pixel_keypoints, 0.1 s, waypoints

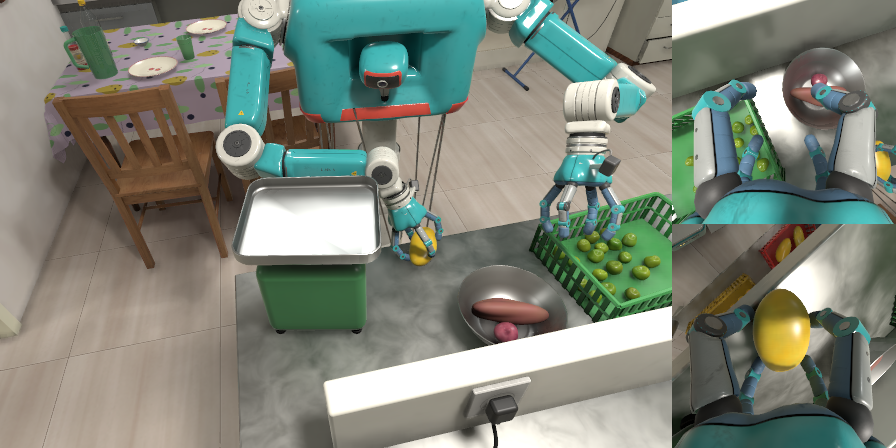R 194 49 947, 47 76 44, 28 34 -90, 72, tips 0 -49 123, 39 0 122, 0 37 122, -40 0 123. L 413 9 726, -5 99 11, -79 3 -61, 78, tips 0 46 123, 46 0 123, 0 -46 123, -46 0 123. Camera 727, -6 -72 -69

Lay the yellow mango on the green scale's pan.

R564470496578523489594543503t500513499i486499498m498485497r520499496 L746404499724511497751507501i500500500m500500500r500500499
